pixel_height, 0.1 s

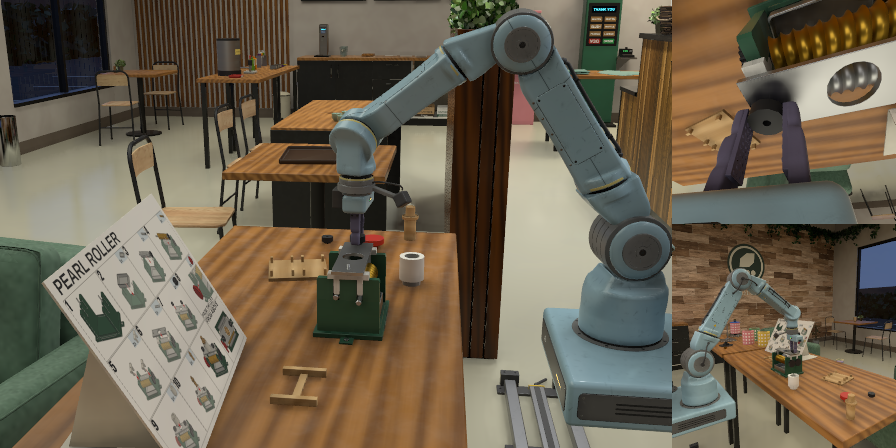R 36 402 1315, 0 100 0, -21 0 -98, 27. Base. Camera 547, 0 27 96, 100 0 0

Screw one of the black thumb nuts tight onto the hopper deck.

R352236145501556499473 B500500500
